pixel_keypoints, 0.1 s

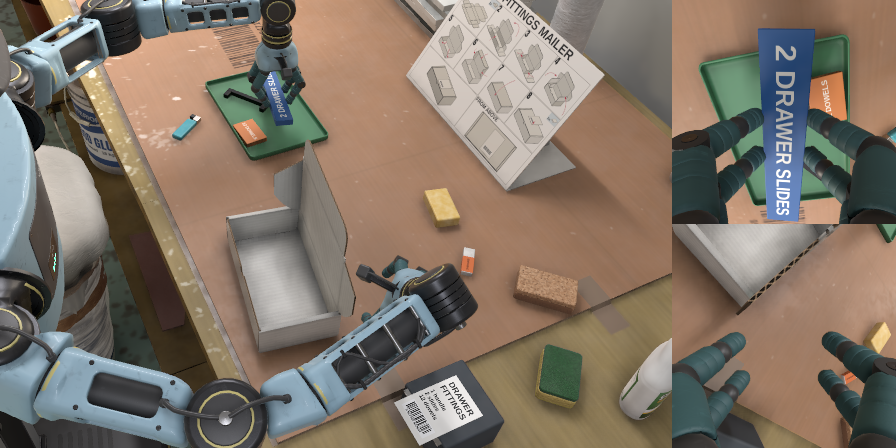R 81 119 1116, -25 12 96, 43 -88 22, 61, tips 19 -39 131, 19 38 131, -19 38 131, -19 -39 131. L -126 -272 1506, -7 65 76, -96 17 -24, 31, tips 19 24 130, 19 -23 130, -19 -23 130, -19 23 131. Base. Camera 1061, 8 -66 -75

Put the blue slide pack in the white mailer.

R578610500539649500562576501t500500500i500500500m500500500r500500500 L420256463411330466428328464t500490497i500516495m500517495r500484495 B500500500
